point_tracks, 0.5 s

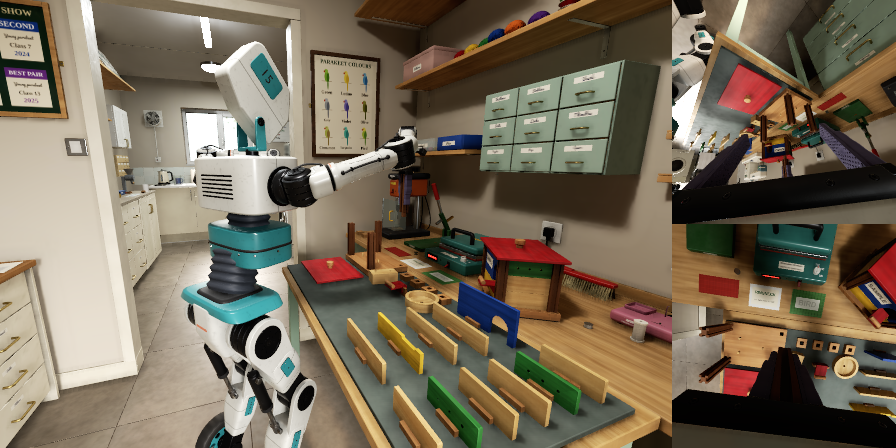R 274 -90 1202, 0 98 19, 33 18 -93, 26. L -131 -139 1419, 67 73 -16, 42 -18 89, 128. Base. Camera 1240, 0 -98 -20
0: (404.7, 170.0, 1.179)
1: (400.3, 199.8, 1.223)
2: (406.5, 201.1, 1.181)
10: (291.0, 175.8, 1.439)
11: (314.7, 192.2, 1.485)
12: (299.1, 195.1, 1.353)
base: (0.000, 0.000, 0.000)

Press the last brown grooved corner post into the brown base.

0: (402.4, 206.3, 1.214)
1: (399.9, 234.7, 1.247)
2: (402.5, 235.7, 1.228)
10: (291.0, 175.8, 1.439)
11: (314.8, 192.2, 1.485)
12: (299.1, 195.1, 1.353)
